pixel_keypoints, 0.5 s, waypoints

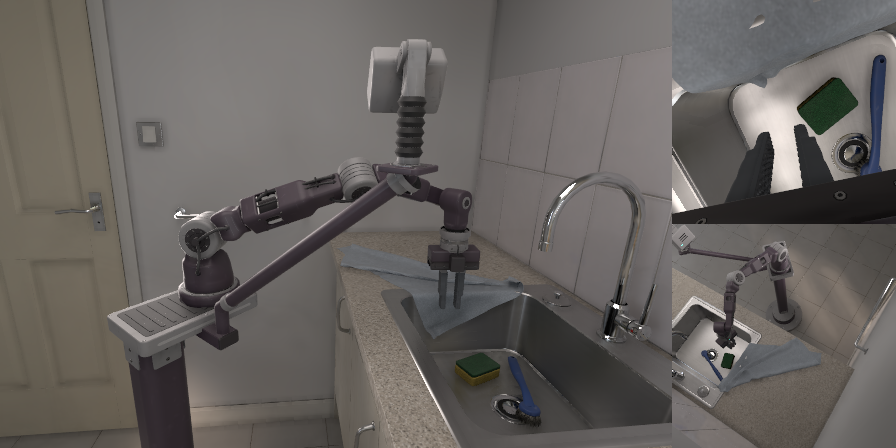R 279 193 928, 2 96 28, 100 -1 -3, 24. Camera 1359, 2 -96 -27

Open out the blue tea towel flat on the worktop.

R614522500602592501620592501
